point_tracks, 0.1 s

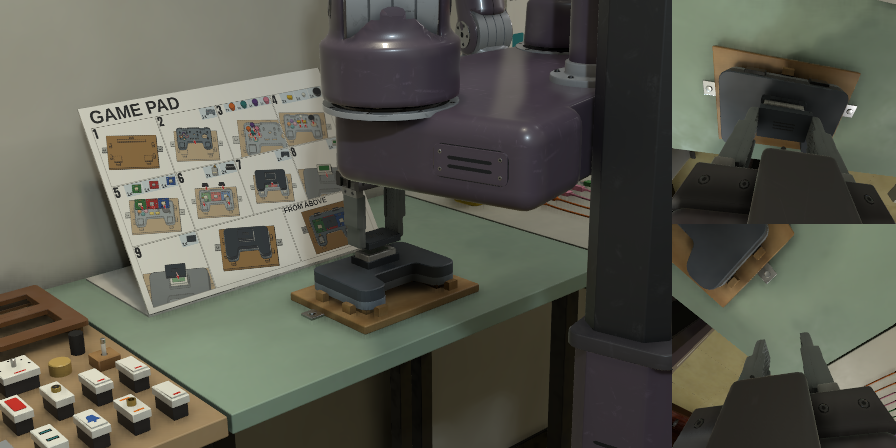R 214 -54 1477, 4 95 32, -16 -31 94, 38. L 55 11 1402, 3 95 32, 78 -23 58, 57. Base. Camera 546, -4 -95 -32
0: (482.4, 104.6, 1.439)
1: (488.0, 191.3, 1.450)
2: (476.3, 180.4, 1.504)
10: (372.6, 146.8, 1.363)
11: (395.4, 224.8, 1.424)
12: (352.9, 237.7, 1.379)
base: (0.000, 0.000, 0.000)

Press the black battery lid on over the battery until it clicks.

0: (482.5, 104.5, 1.439)
1: (488.0, 191.3, 1.450)
2: (476.4, 180.3, 1.504)
10: (372.1, 146.9, 1.362)
11: (392.7, 225.6, 1.421)
12: (354.8, 237.1, 1.381)
